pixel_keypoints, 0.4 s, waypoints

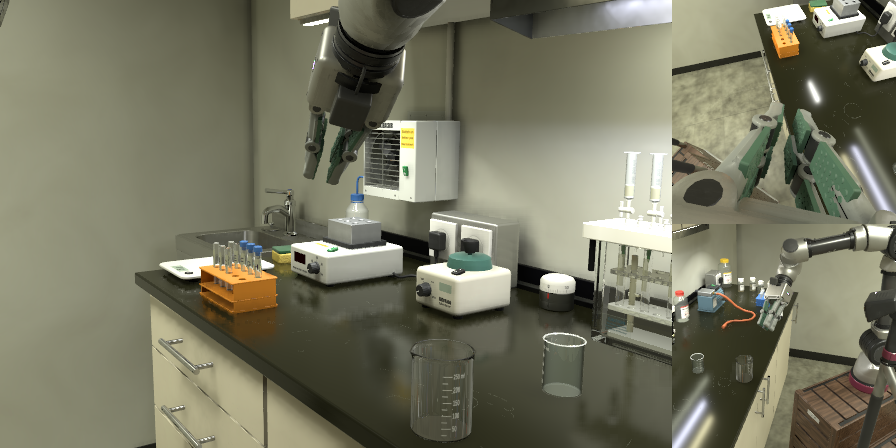R -10 -75 740, -25 55 79, 96 23 14, 13. Camera 353, 0 -99 -16

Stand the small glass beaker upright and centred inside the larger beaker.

R643351508605462514635470505
